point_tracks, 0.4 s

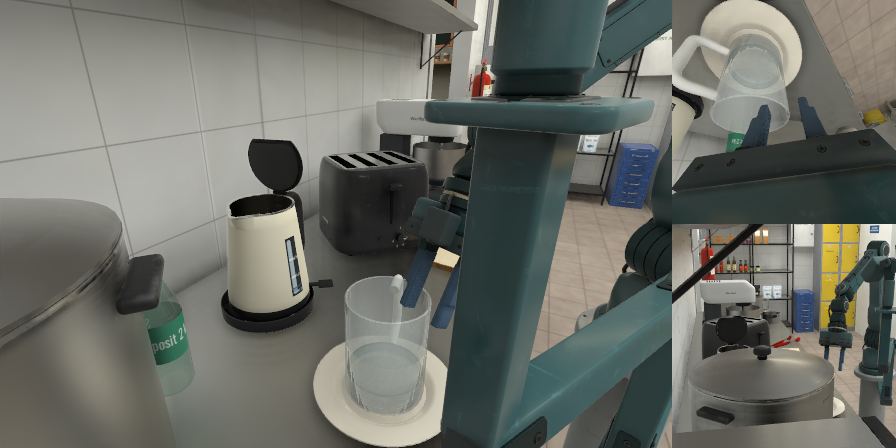R 106 98 428, -35 93 10, 55 30 -78, 40. Camera 412, -2 -93 -37
0: (464.1, 211.5, 0.416)
1: (406.8, 294.5, 0.451)
2: (444.3, 318.5, 0.405)

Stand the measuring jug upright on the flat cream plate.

0: (483.4, 157.3, 0.405)
1: (423.2, 246.6, 0.441)
2: (463.5, 265.6, 0.395)
